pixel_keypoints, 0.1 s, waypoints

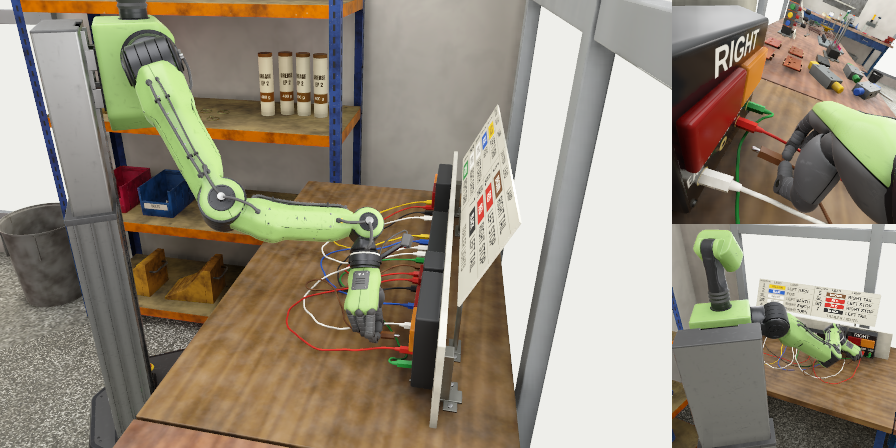R 80 223 1057, 22 93 31, -33 37 -87, 0, tips 17 39 106, 19 55 108, 7 45 63, -10 43 56. Base. Camera 697, 0 -90 -44

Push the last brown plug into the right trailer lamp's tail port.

R541590490549667496547675496t501506497i501494497m500500500r500500500 B500500500
